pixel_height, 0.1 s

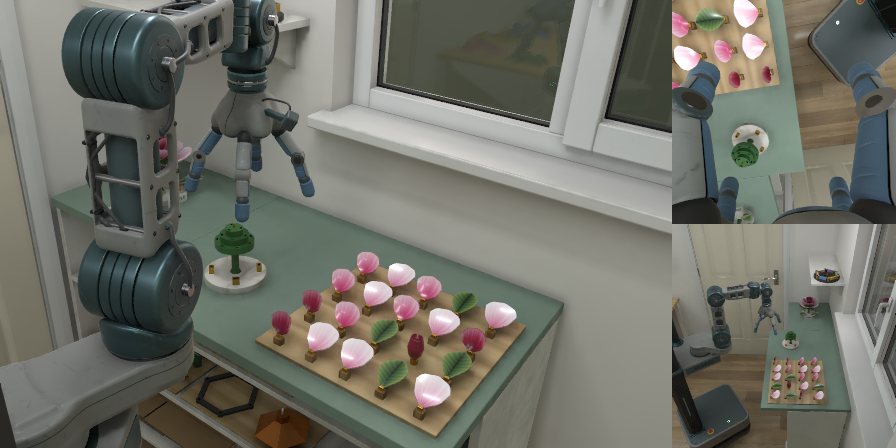R -119 443 960, 0 100 0, -100 0 0, 160, tips 0 -93 158, 93 0 158, 0 93 158, -93 0 158. Base. Camera 771, 2 47 88, 100 -4 0

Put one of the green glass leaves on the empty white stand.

R249184328500500500500 B531500500
